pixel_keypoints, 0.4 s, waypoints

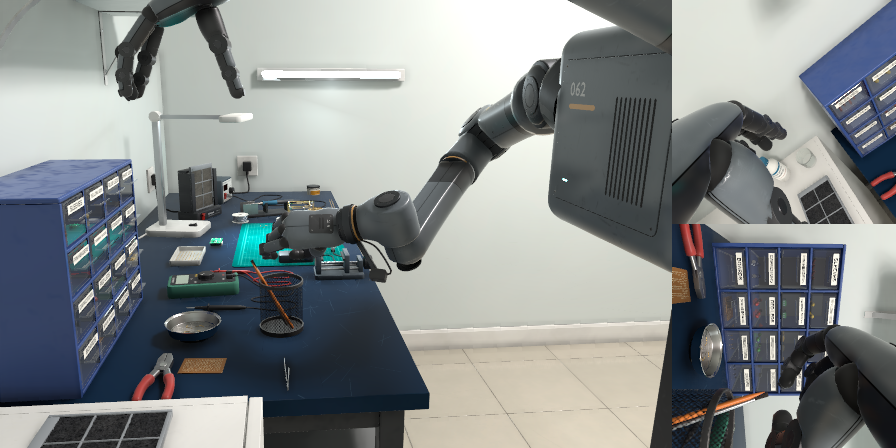R -97 53 1011, -51 37 78, -86 -20 -47, 11, tips 17 27 107, 26 66 109, 6 44 75, -13 40 67. L -177 -161 675, -1 97 24, 99 -2 10, 96, tips 17 13 122, 29 -106 123, 6 -107 125, -18 -107 121. Camera 454, 1 -97 -24

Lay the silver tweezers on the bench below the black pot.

R463513466456588453435580460t500500500i501500500m500500500r500500500 L343138500
